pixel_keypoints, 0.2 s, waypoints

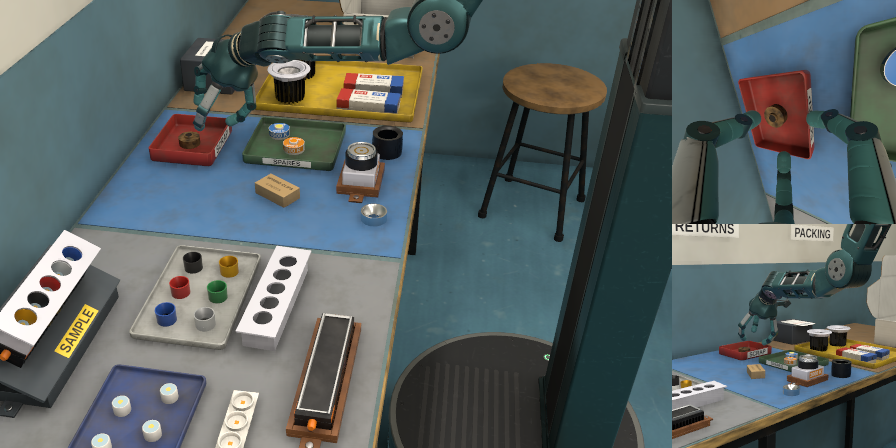R -231 -204 1415, -43 64 64, 57 74 -36, 62, tips 0 -40 153, 34 20 152, -34 20 153. Base. Camera 736, 0 -81 -59

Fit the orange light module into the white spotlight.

R432259492402310500414359488t500500500i500500500m500500500 B500500500
